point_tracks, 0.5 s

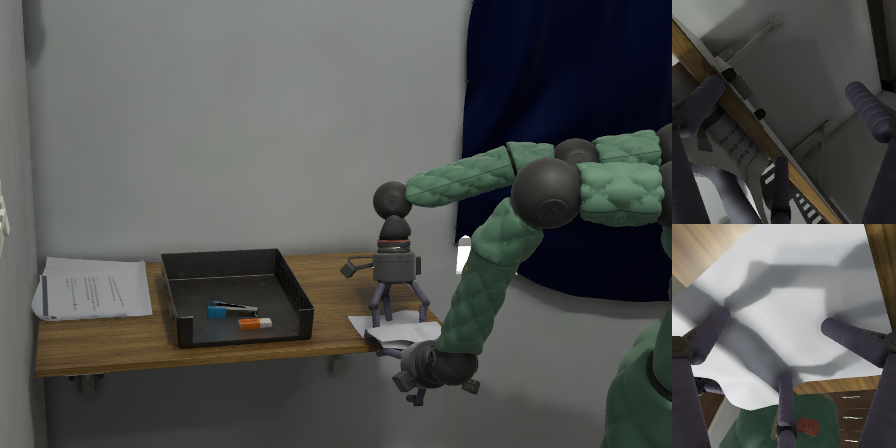R 115 200 1807, 2 100 5, -25 -5 97, 93. L 131 267 1746, -24 18 95, 8 98 -16, 102. Camera 1591, 4 -95 -30
0: (393.2, 264.4, 1.800)
1: (403.8, 330.9, 1.752)
2: (385.6, 321.9, 1.861)
10: (426.6, 363.7, 1.632)
11: (408.2, 399.0, 1.736)
12: (402.1, 333.2, 1.756)

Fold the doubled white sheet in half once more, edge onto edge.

0: (398.1, 269.7, 1.773)
1: (405.4, 339.5, 1.745)
2: (387.1, 321.1, 1.851)
10: (426.5, 363.7, 1.632)
11: (408.2, 399.1, 1.736)
12: (402.1, 333.2, 1.756)
